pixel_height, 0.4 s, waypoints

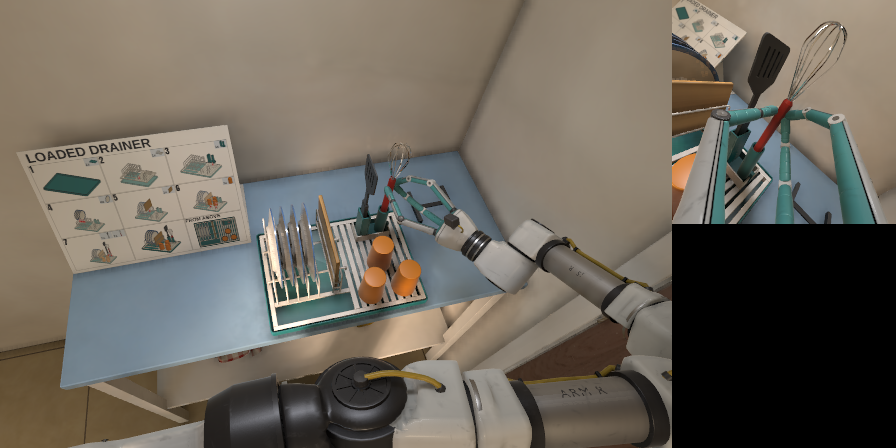R 161 698 546, -67 10 73, 74 3 67, 8, tips 0 -17 199, 4 6 197, -5 6 197. Base. Camera 899, 4 84 54, 100 -5 0

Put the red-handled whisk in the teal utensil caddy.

R391191183501500498492t500517494i487488493m513490494 B500500500
